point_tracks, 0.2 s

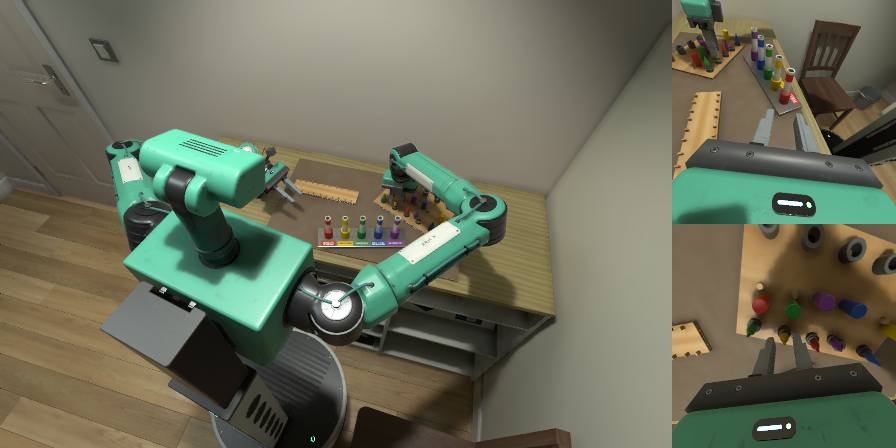R 216 -86 1281, 2 60 80, 96 20 -17, 26. L -140 -92 1205, 75 66 4, -56 66 -49, 30. Base. Camera 1044, -1 -60 -80
0: (399.7, 175.4, 1.185)
1: (389.1, 197.8, 1.285)
2: (401.7, 200.2, 1.277)
10: (266.7, 171.8, 1.200)
11: (289.0, 200.3, 1.193)
12: (298.1, 191.0, 1.217)
base: (0.000, 0.000, 0.000)

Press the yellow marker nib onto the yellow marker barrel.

0: (399.3, 178.4, 1.197)
1: (388.8, 200.4, 1.297)
2: (401.3, 202.8, 1.289)
10: (266.7, 171.7, 1.200)
11: (289.0, 200.3, 1.193)
12: (298.1, 191.0, 1.217)
